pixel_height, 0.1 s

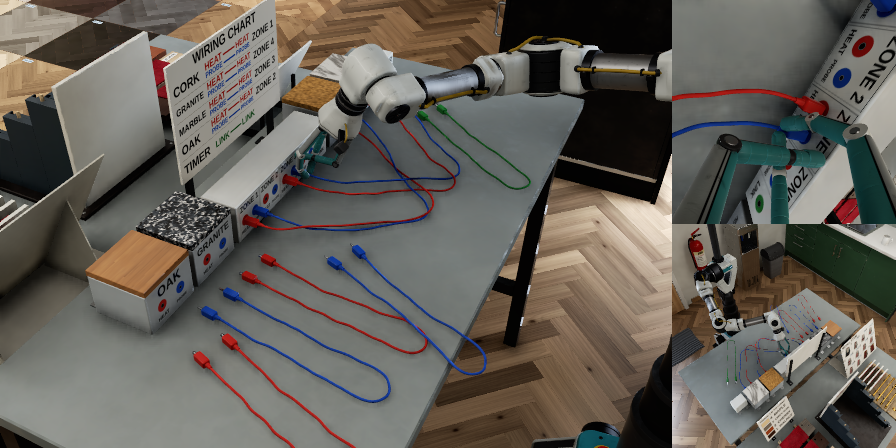R -56 889 1287, -40 89 22, -79 -45 42, 22, tips 0 37 173, 6 -1 199, -9 -1 200. Base. Camera 936, 0 62 78, 100 0 0

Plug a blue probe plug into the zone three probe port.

R309172046500500501510t500500499i499514502m499515503 B500500500
